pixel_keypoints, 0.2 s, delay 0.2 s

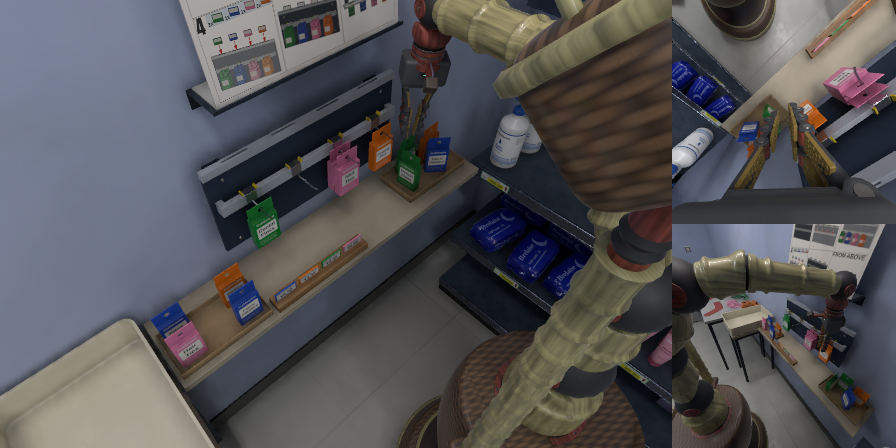R 170 -222 1019, -5 61 79, -100 0 -6, 15. Base. Camera 935, -3 -64 -77

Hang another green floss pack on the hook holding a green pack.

R593285534591349532577354527 B500500500
